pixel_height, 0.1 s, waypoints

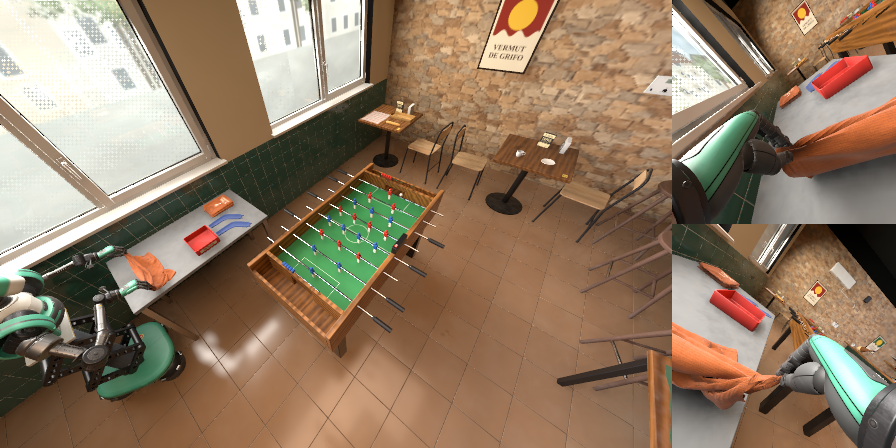R -1332 1304 687, 31 88 36, 56 -48 68, 0, tips 6 45 124, 17 53 126, 3 53 128, -12 47 122, -27 49 109. L -1663 1303 953, 29 88 36, -55 47 -69, 1, tips 15 -41 124, 21 -56 127, 6 -58 126, -13 -48 122, -28 -49 110. Base. Camera 1436, -4 74 67, 100 6 0

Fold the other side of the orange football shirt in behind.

R144288116502500498500t511522493i502483493m502488493r500500500l500500500 L122256119502500498499t506460476i498528487m499514493r500500500l500499500 B500500500
